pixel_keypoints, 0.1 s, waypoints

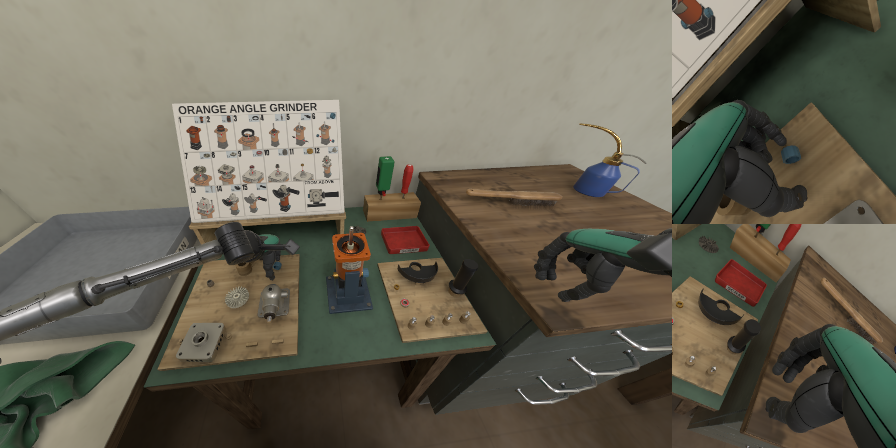R 363 97 372, 0 77 64, -3 -64 77, 24, tips 15 27 125, 24 66 125, 6 66 126, -10 40 66, -22 39 59. L -170 117 630, 0 76 65, -4 65 -76, 32, tips 15 -14 125, 15 -79 125, 7 -43 74, -10 -40 66, -21 -39 59. Base. Head 0 31. Camera 517, 0 -77 -64

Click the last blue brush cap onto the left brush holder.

R775505503727602507709573497t500500500i500500500m500500500l501500499 L430514501t500500500m500500500r500500500l500500500 B500500499 E504501
